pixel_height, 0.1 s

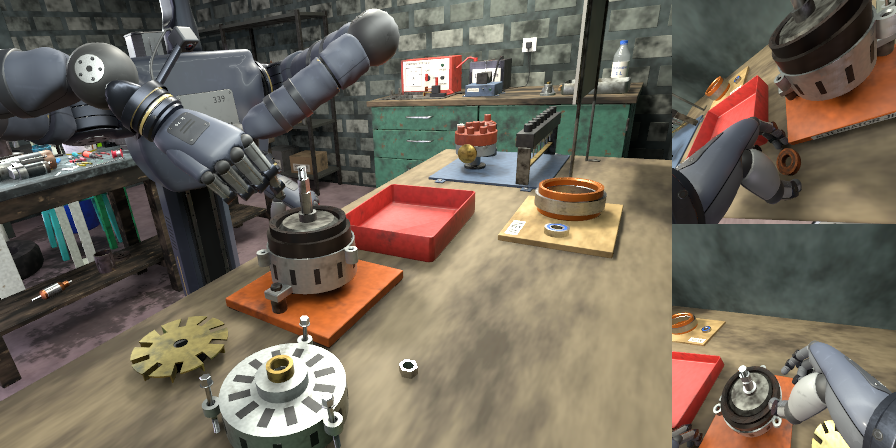R -109 151 526, 39 83 40, 72 0 -70, 25, tips 15 19 124, 15 74 125, 6 43 74, -10 40 66, -21 39 60. L -99 330 736, 0 100 0, -95 0 31, 55, tips 15 -12 124, 24 -82 126, 7 -82 125, -10 -41 65, -22 -39 60. Camera 345, -3 37 93, 100 9 0

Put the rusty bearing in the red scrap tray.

R263187194500500500499t500500500i500500500m500500500r500500500l500500500 L300244015500500500490t500494500i500505500m500505500r500500499l500500500
